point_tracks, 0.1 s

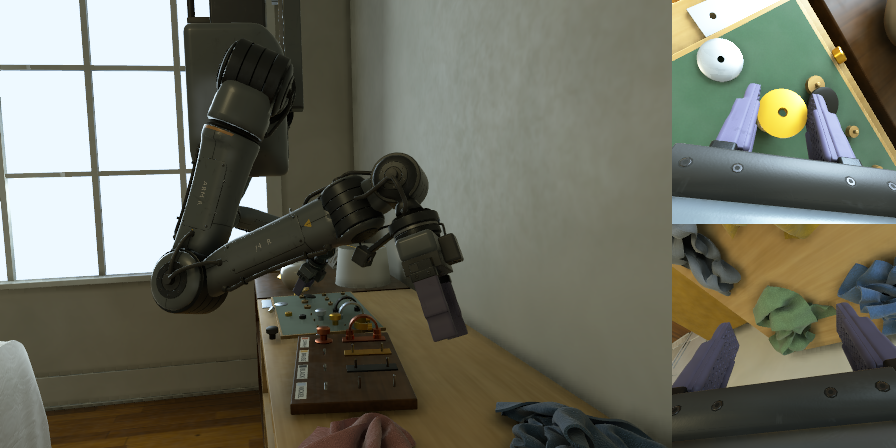R 145 134 665, 27 92 -28, 35 18 92, 94. L -117 222 1803, -40 73 56, 55 -30 78, 45. Base. Camera 448, -3 -100 -9
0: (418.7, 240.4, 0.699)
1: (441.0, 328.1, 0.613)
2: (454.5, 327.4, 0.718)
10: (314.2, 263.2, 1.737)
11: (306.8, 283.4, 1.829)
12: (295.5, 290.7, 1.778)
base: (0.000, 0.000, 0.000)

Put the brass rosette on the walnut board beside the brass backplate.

0: (418.5, 240.3, 0.698)
1: (440.9, 328.1, 0.612)
2: (454.4, 327.4, 0.717)
10: (303.3, 259.6, 1.745)
11: (302.3, 281.7, 1.835)
12: (295.6, 290.7, 1.791)
